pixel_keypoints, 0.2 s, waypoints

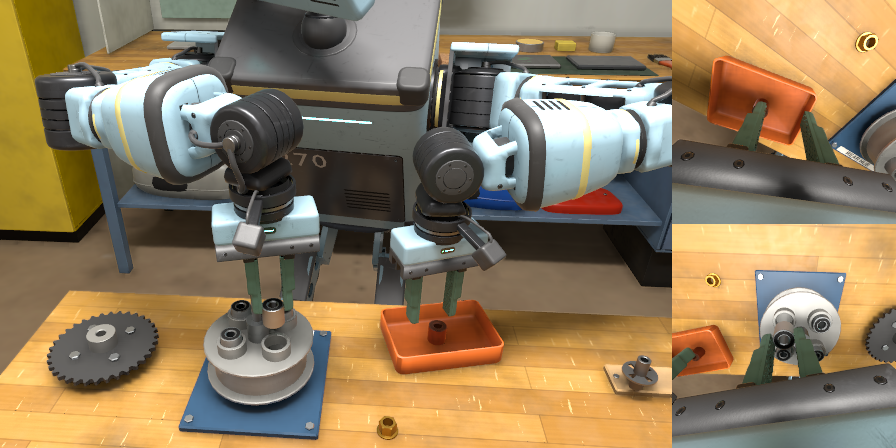R -75 88 664, 1 87 49, -98 10 -15, 25. L 127 112 751, 0 87 50, -96 15 -25, 42. Base. Camera 1344, 0 -87 -49

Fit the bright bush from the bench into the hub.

R429505520445633515428637521 L602509500572631500615618500 B500500500
